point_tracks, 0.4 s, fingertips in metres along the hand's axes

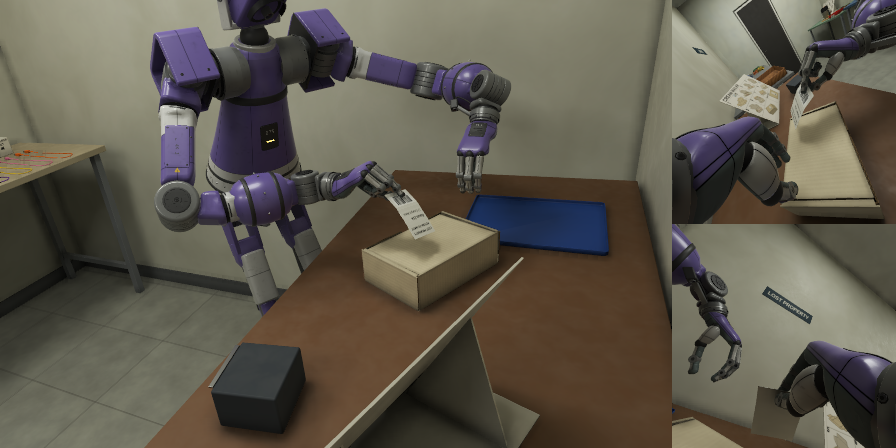R 132 -62 1038, 84 51 -15, 26 -65 -72, 0, tips 16 42 123, 17 52 125, 6 45 63, -10 43 56. L 299 -90 1094, 7 93 37, 49 -36 80, 29, tips 15 -25 124, 21 -69 126, 4 -69 125, -13 -70 122. Base. Camera 611, -11 -90 -43
0: (348.9, 166.3, 1.057)
1: (394.8, 197.3, 1.045)
2: (398.1, 190.8, 1.031)
3 thumb: (0.016, 0.042, 0.123)
4 index: (0.017, 0.052, 0.125)
5 middle: (0.006, 0.045, 0.063)
6 ring: (-0.010, 0.043, 0.056)
10: (469.2, 130.1, 1.050)
11: (470.5, 180.0, 1.114)
12: (464.6, 186.4, 1.075)
13 thumb: (0.015, -0.025, 0.124)
14 index: (0.021, -0.069, 0.126)
15 middle: (0.004, -0.069, 0.125)
16 ring: (-0.013, -0.070, 0.122)
base: (0.000, 0.000, 0.000)

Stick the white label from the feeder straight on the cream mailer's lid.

0: (373.5, 164.0, 1.091)
1: (416.2, 196.4, 1.069)
2: (419.4, 190.3, 1.054)
3 thumb: (0.020, 0.053, 0.119)
4 index: (0.019, 0.041, 0.121)
10: (477.8, 139.6, 1.039)
11: (482.4, 187.5, 1.106)
12: (471.5, 195.2, 1.075)
14 index: (0.021, -0.070, 0.125)
